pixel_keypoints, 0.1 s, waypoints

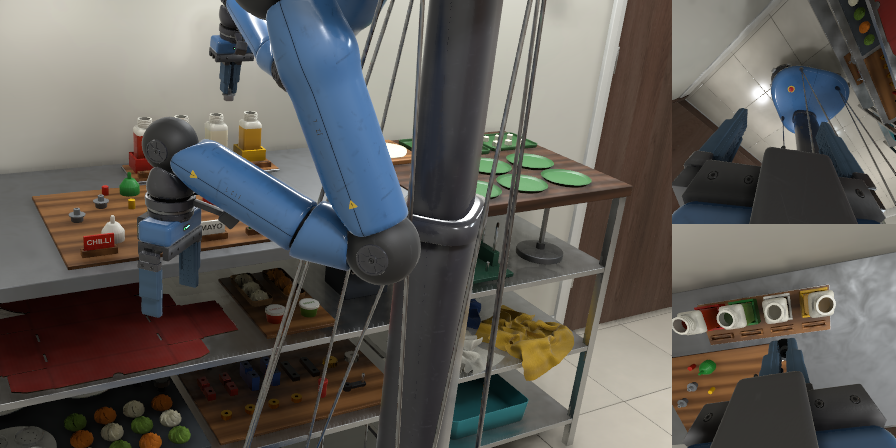R -258 -329 1979, -16 85 51, 87 -13 48, 11. L -240 99 1198, -7 92 38, 34 -33 88, 94. Base. Camera 673, 7 -92 -38

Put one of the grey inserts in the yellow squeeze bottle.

R420230537411299538419299535 L335486500 B500500501
